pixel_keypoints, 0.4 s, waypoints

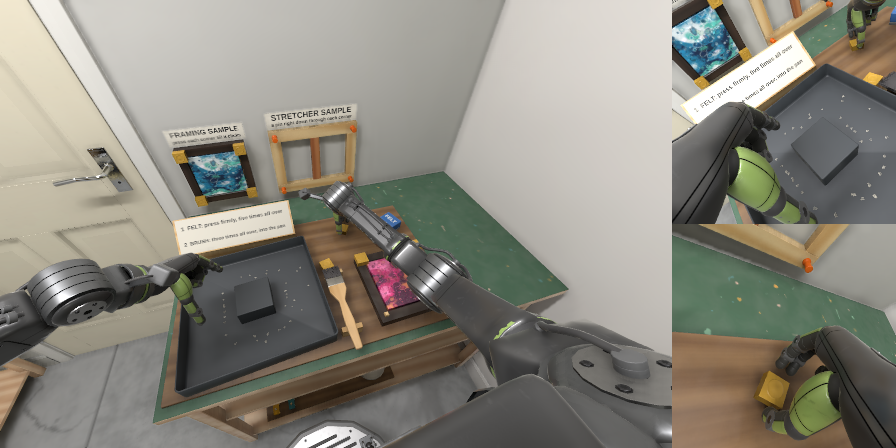R 22 2 834, -1 72 70, 30 -66 69, 45, tips 15 16 124, 23 77 126, 6 76 125, -10 40 66, -21 39 60. L -261 140 523, 30 67 68, 2 70 -71, 71, tips 16 12 123, 15 -106 124, 6 -44 74, -10 -40 67, -21 -39 60. Base. Camera 1429, 0 -71 -71

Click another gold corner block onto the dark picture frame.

R507461511504510516508496504t500506500i500490500m500492500r500500500l500500500 L331549500367629504381574496t500500500i500500500m500500500r500500500l500500500 B500500500
